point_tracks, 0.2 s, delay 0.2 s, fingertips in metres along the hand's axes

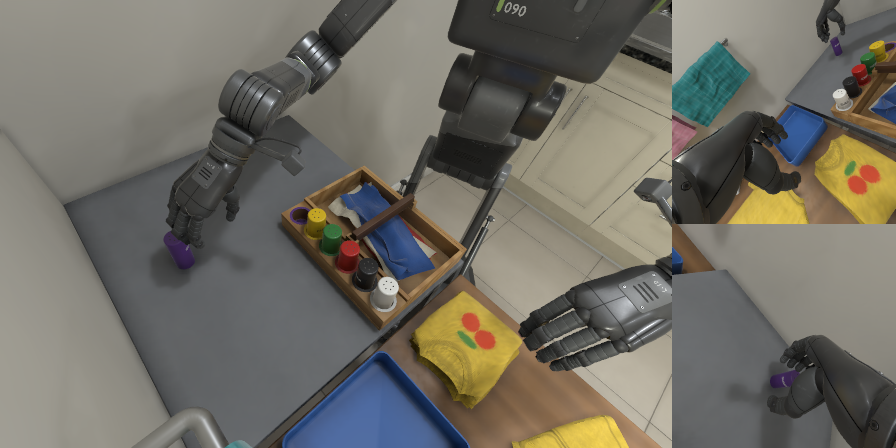R -207 6 588, -19 54 82, -61 59 -53, 55, tips 15 12 124, 21 82 126, 4 82 125, -13 82 121, -27 84 109. L 280 138 451, -25 64 73, 93 -6 37, 55, tips 15 -12 124, 21 -82 125, 4 -82 125, -13 -83 122, -27 -85 109. Base. Camera 608, 8 -62 -78
0: (204.8, 181.6, 0.489)
1: (230.3, 213.9, 0.607)
2: (195.3, 240.1, 0.568)
3 thumb: (0.015, 0.012, 0.124)
4 index: (0.021, 0.082, 0.126)
5 middle: (0.004, 0.082, 0.125)
6 ring: (-0.013, 0.082, 0.121)
7 little: (-0.027, 0.084, 0.109)
10: (628.5, 281.6, 0.364)
11: (568.4, 323.9, 0.465)
12: (528.4, 334.0, 0.437)
13 thumb: (0.015, -0.012, 0.124)
14 index: (0.021, -0.082, 0.125)
15 middle: (0.004, -0.082, 0.125)
16 ring: (-0.013, -0.083, 0.122)
17 little: (-0.027, -0.085, 0.109)
base: (0.000, 0.000, 0.000)

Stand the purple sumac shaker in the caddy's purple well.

0: (171.2, 180.1, 0.493)
1: (202.8, 212.6, 0.611)
2: (166.1, 238.4, 0.571)
6 ring: (-0.013, 0.081, 0.121)
10: (628.5, 281.6, 0.364)
11: (568.4, 323.8, 0.465)
12: (528.2, 334.0, 0.437)
14 index: (0.021, -0.081, 0.125)
16 ring: (-0.013, -0.082, 0.122)
